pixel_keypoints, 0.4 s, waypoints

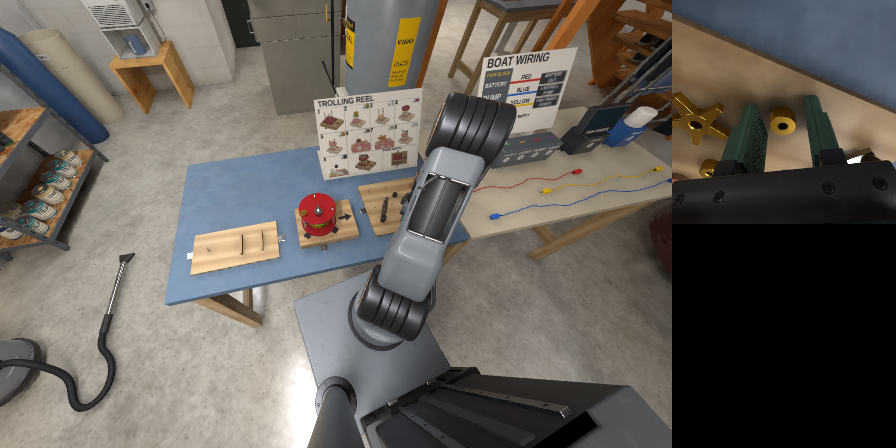R 272 -24 831, 1 53 85, -68 63 -39, 36. Base. Head -22 58. Camera 1536, 0 -53 -85

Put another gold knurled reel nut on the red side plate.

R582458500574486492571492508 B500500500
